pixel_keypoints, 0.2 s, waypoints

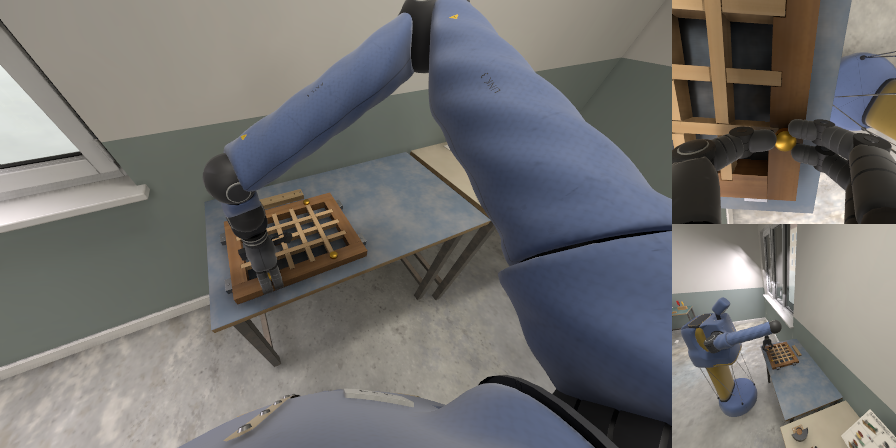R -193 156 670, -1 67 74, 40 68 -61, 14, tips 0 -20 158, 15 14 159, -15 20 160. Base. Head -5 47. Camera 644, 0 -68 -74

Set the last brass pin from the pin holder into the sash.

R426542503435572497436580510t500508497i500495498m500492496
